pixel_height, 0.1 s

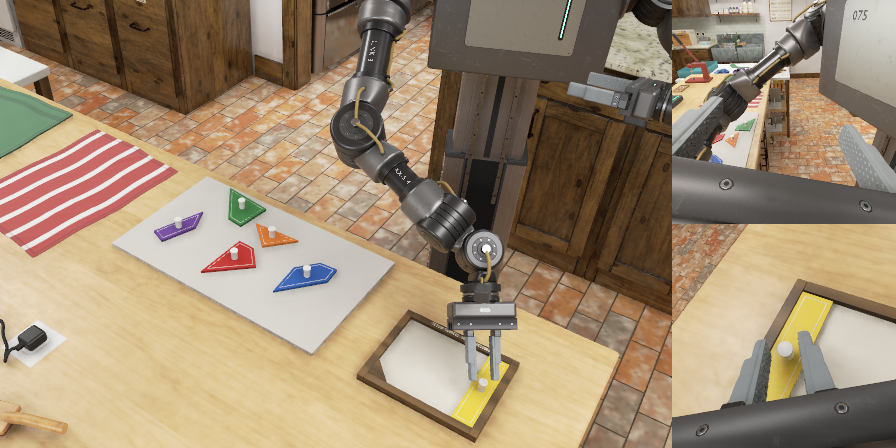R 281 956 768, 3 66 -75, -100 -1 -5, 27. L 444 571 1082, -83 7 56, 56 25 79, 110. Camera 1006, 2 64 77, 100 -3 0

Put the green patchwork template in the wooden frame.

R474351077500497500509 L585083435
